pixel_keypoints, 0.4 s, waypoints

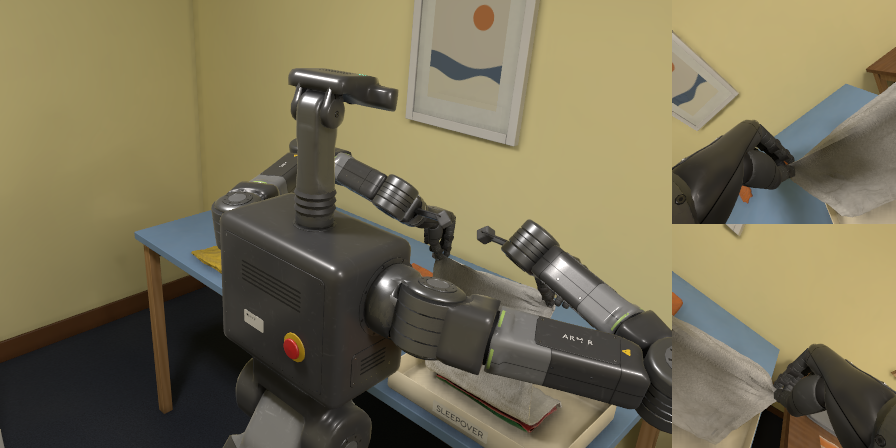R 412 141 1215, 16 82 56, 70 -49 51, 0, tips 15 39 124, 21 50 126, 4 48 124, -12 47 121, -28 49 109. L 231 61 1388, 16 81 56, -70 49 -51, 0, tips 15 -37 126, 22 -53 126, 4 -52 126, -13 -47 122, -28 -49 109. Base. Camera 1721, 3 -92 -40

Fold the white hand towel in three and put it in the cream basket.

R716549514711627512717619512t504530485i498482491m500493497r500500500l500500500 L602485512603556510608549510t503465483i498521491m501509496r500500500l500500500 B500500500
